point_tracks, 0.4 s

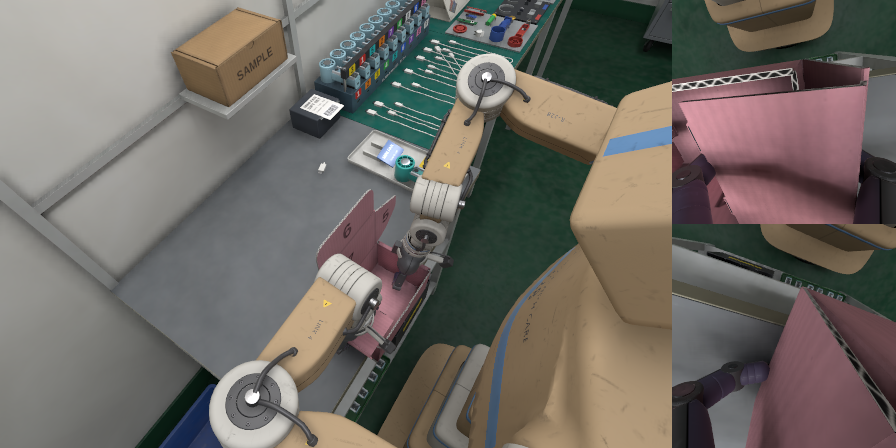R 144 123 929, -14 53 84, -31 78 -55, 7, tips 0 -20 130, 0 4 129. L 45 221 824, 7 42 90, -66 70 -28, 65, tips 0 40 146, 0 -42 145. Base. Camera 1644, -7 -58 -81
0: (411.1, 251.0, 0.829)
1: (397.1, 270.1, 0.937)
2: (394.5, 279.8, 0.922)
3: (0.000, -0.020, 0.130)
4: (0.000, 0.004, 0.129)
10: (355.1, 316.5, 0.716)
11: (343.2, 344.2, 0.812)
12: (369.2, 312.7, 0.836)
13: (0.000, 0.040, 0.146)
14: (0.000, -0.042, 0.145)
base: (0.000, 0.000, 0.000)

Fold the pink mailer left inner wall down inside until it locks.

0: (412.0, 252.2, 0.835)
1: (397.0, 272.6, 0.940)
2: (395.2, 279.7, 0.929)
3: (0.000, -0.013, 0.127)
4: (0.000, -0.001, 0.126)
10: (360.4, 318.6, 0.732)
11: (345.5, 341.3, 0.828)
12: (363.6, 324.0, 0.847)
13: (0.000, 0.018, 0.134)
14: (0.000, -0.012, 0.139)
